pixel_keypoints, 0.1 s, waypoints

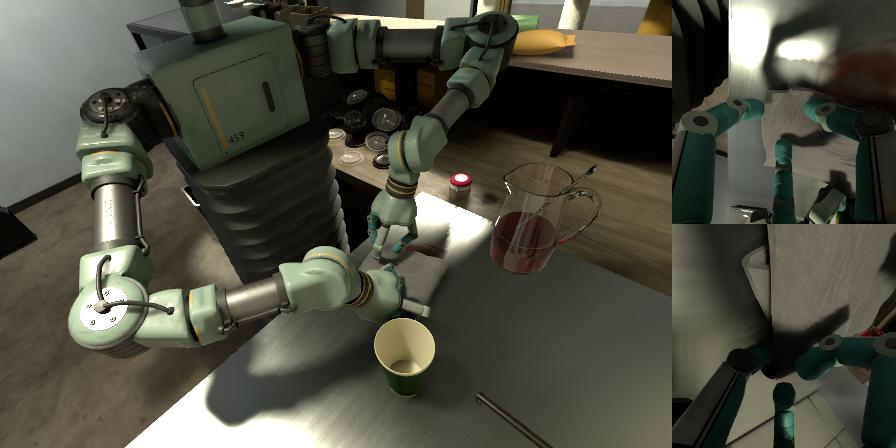R 139 160 670, 66 34 67, 61 -76 -22, 11, tips 0 2 145, 16 10 108, -17 10 108. L 108 52 773, -13 78 61, 99 8 12, 43, tips 0 30 146, 25 -15 146, -26 -15 146. Camera 1519, -15 -72 -68

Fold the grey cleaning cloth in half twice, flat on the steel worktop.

R535608509566632507575619509t500497502i500499500m500500500 L559469501561535502531532500t500503501i500500500m501500500
